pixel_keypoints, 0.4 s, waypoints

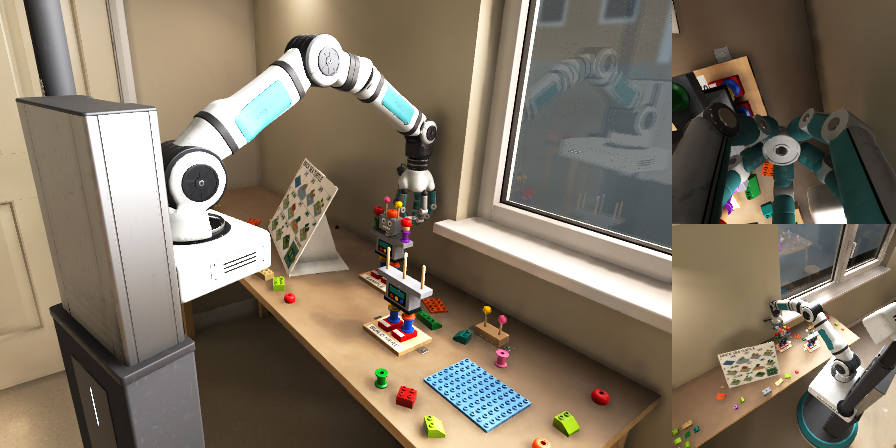R 225 -16 1299, -1 94 35, 82 21 -53, 23, tips 0 -21 145, 18 -6 145, 11 15 143, -11 15 145, -20 -7 145. Base. Camera 619, 1 -94 -35

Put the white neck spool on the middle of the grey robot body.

R579402478571462476580465482t500512493i480506487m491488491r513484488l518505490 B500500500
